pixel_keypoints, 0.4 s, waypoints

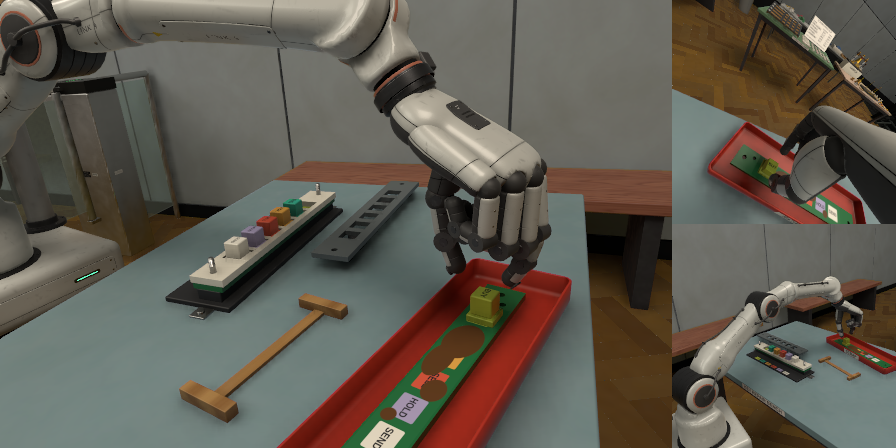R 162 44 529, 8 92 38, 79 17 -59, 23, tips 21 36 177, 22 98 178, 9 61 105, -14 57 94, -31 56 84. Base. Camera 1182, -9 -92 -37

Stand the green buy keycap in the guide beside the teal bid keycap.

R653436520633584514667595518t500502500i499498500m500500500r500500499l500500499 B500500500
